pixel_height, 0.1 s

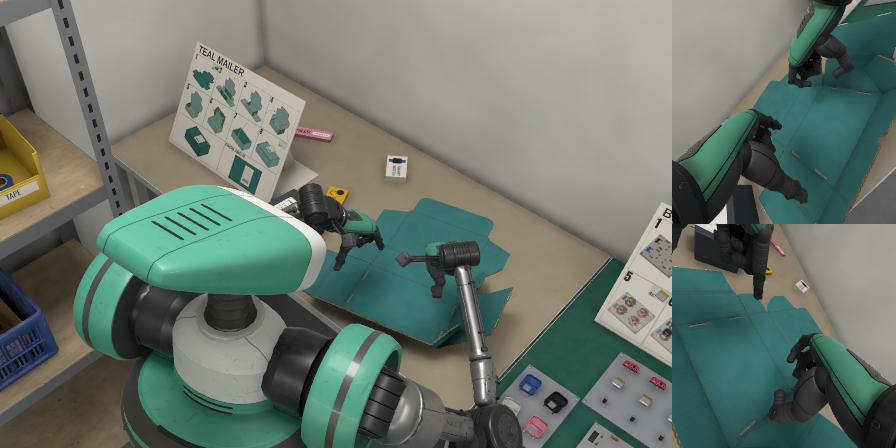R 214 1166 1018, -1 100 0, -6 0 100, 27, tips 16 17 106, 16 76 108, 6 43 74, -10 40 66, -21 39 60. L 57 1130 1063, 1 100 1, -85 1 -53, 69, tips 15 10 124, 15 -104 124, 6 -43 75, -10 -40 67, -22 -39 59. Base. Camera 1269, 0 70 72, 100 0 0

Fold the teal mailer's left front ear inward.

R430282097500500500504t499496503i499504503m500500500r500501500l501500500 L358256137500500500495t500494501i500504501m500500499r500500499l500500501 B500500500
